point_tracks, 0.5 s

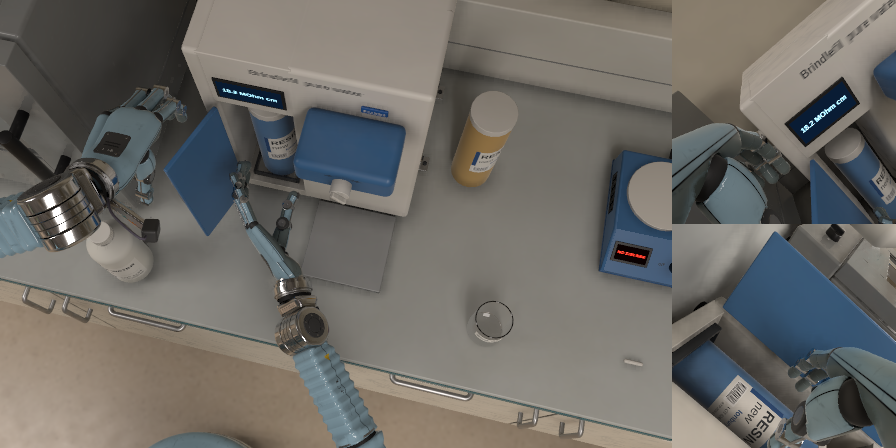R -82 -50 1230, 57 -79 23, -82 -53 22, 82, tips 17 84 124, 27 182 113, 6 183 123, -14 183 113, -39 173 83. L -249 -99 995, 2 32 95, -23 92 -30, 108, tips 16 -23 126, 25 -155 127, 6 -155 127, -11 -156 122, -28 -156 103. Camera 1337, -2 -32 -95
0: (248.0, 249.2, 1.203)
1: (312.3, 209.9, 1.219)
2: (265.5, 179.9, 1.242)
3: (0.017, 0.084, 0.124)
4: (0.027, 0.182, 0.113)
5: (0.006, 0.183, 0.123)
6: (-0.014, 0.183, 0.113)
7: (-0.039, 0.173, 0.083)
10: (135.7, 114.0, 0.881)
11: (145.8, 194.2, 0.975)
12: (173.6, 113.9, 1.014)
13: (0.016, -0.023, 0.126)
14: (0.025, -0.155, 0.127)
15: (0.006, -0.155, 0.127)
16: (-0.011, -0.156, 0.122)
17: (-0.028, -0.156, 0.103)

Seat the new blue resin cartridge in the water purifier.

0: (241.1, 288.9, 1.182)
1: (308.3, 251.0, 1.196)
2: (262.1, 217.5, 1.220)
3: (0.017, 0.085, 0.124)
5: (0.006, 0.183, 0.121)
6: (-0.014, 0.182, 0.112)
10: (135.2, 114.3, 0.881)
11: (145.5, 194.4, 0.975)
12: (173.2, 114.0, 1.014)
